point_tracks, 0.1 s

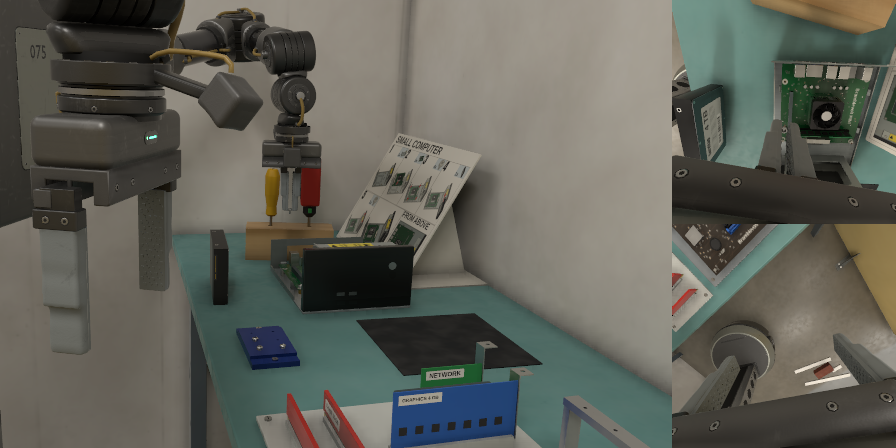R -143 49 456, -4 98 22, -15 21 -97, 110. L -89 -39 1356, -4 98 21, 99 2 11, 7. Base. Camera 411, 4 -98 -21
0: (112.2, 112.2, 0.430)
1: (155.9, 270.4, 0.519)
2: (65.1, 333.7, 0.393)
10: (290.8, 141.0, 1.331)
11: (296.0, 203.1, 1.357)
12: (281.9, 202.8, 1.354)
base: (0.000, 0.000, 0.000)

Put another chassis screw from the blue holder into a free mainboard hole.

0: (112.8, 112.1, 0.430)
1: (156.4, 270.4, 0.519)
2: (65.8, 333.4, 0.393)
10: (287.5, 150.3, 1.361)
11: (291.0, 210.7, 1.388)
12: (280.7, 210.5, 1.386)
